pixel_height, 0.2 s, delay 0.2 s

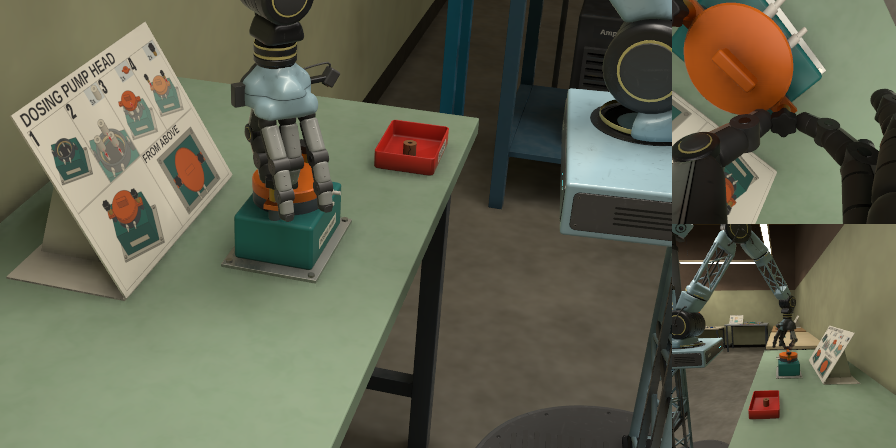R -69 705 1417, 0 100 0, 49 0 -87, 22, tips 0 -24 175, 30 95 177, 0 21 177, -30 94 176. Camera 856, 1 48 88, 100 -3 0

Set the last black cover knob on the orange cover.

R273175150501588500485t500509497i500500500m500483494r500500500
